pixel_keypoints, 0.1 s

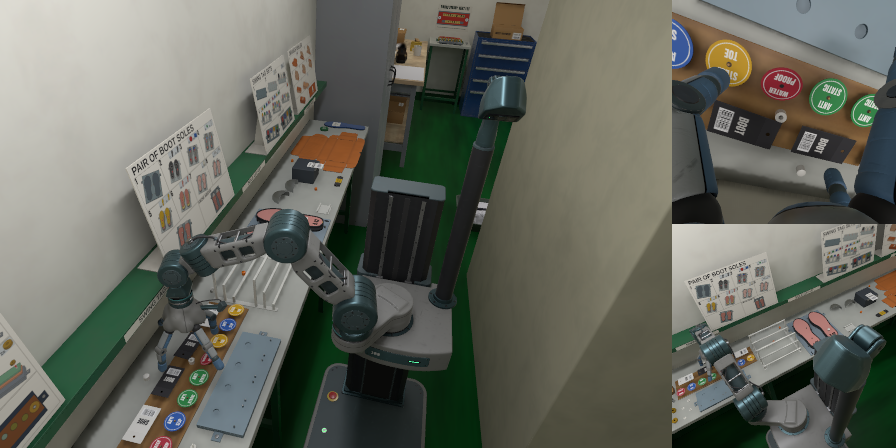R -395 331 1130, -5 86 50, -60 38 -71, 145, tips 0 -82 158, 124 0 138, 0 83 158, -124 0 139. Base. Camera 1855, 5 -82 -56

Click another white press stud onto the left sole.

R346634501373658499331710509t500511499i499500501m500490499r500500500 B500500500
